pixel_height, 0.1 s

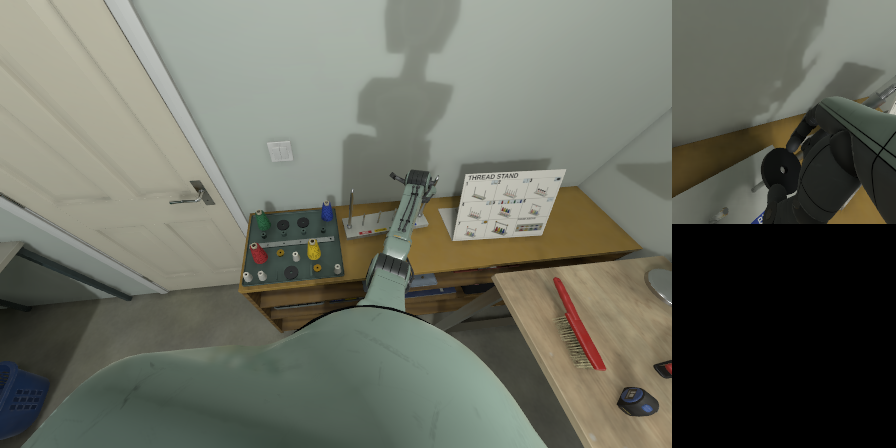R 338 737 655, -4 100 5, 75 0 66, 31, tips 20 22 134, 21 90 135, 8 54 75, -13 51 68. Base. Head 24 54. Camera 865, 0 81 59, 100 0 0

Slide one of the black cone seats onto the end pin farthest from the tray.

R412202126500500500485t501510497i501491498m500500500r500500500 B500500500
